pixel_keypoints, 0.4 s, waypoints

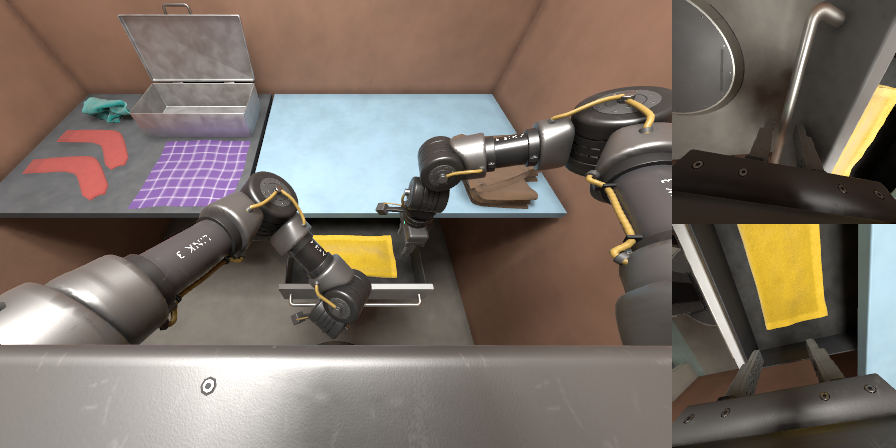R 195 51 695, 0 54 84, 0 -84 54, 61. L -11 240 722, 1 22 98, 0 -98 22, 27. Base. Head 0 57. Camera 1506, 0 -54 -84

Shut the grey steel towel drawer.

L494625504495612499495622507 B500500500
